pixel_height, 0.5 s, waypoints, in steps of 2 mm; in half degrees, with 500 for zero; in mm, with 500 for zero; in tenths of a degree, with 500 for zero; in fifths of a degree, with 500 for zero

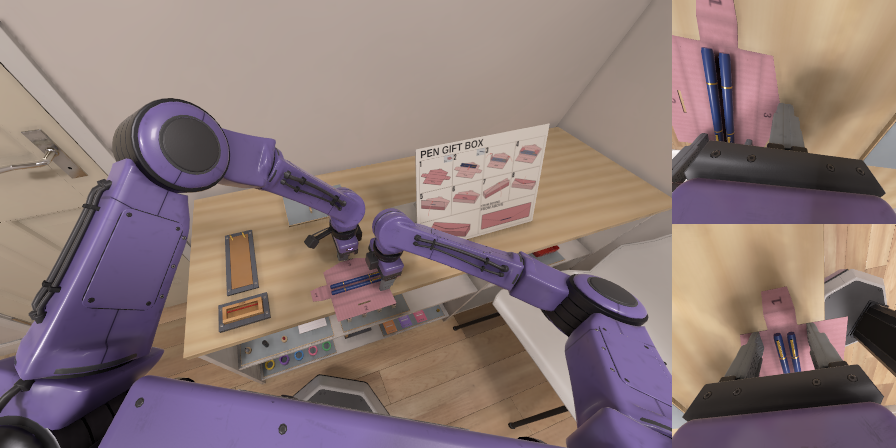R 121 620 307, 0 100 0, 29 0 -96, 62. L 19 610 363, 0 100 0, -29 0 96, 0. Base. Head 8 52. Camera 1413, 0 79 62, 100 0 0

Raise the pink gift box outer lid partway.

R378275393500499500501 L334252398500501500500 B500500500
